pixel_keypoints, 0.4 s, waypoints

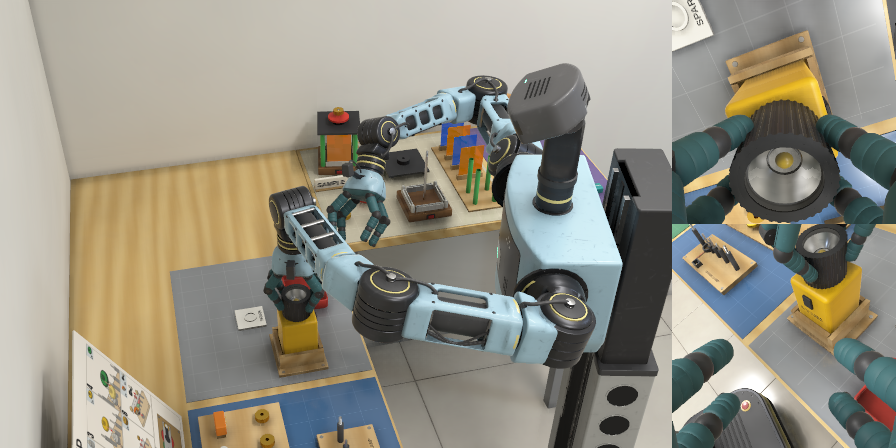R 35 23 1782, -24 95 -20, -84 -10 53, 57, tips 19 -37 131, 19 37 131, -19 36 131, -19 -36 131. L -77 145 1714, 1 79 61, 99 7 -10, 34, tips 19 26 130, 19 -25 130, -19 -27 131, -19 28 131. Base. Camera 1302, -1 -79 -61

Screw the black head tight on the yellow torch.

R530432500535518499499512501t500500500i500500500m500501500r500500500 L457539500469614498451607501t499487497i501520493m501523492r501476492
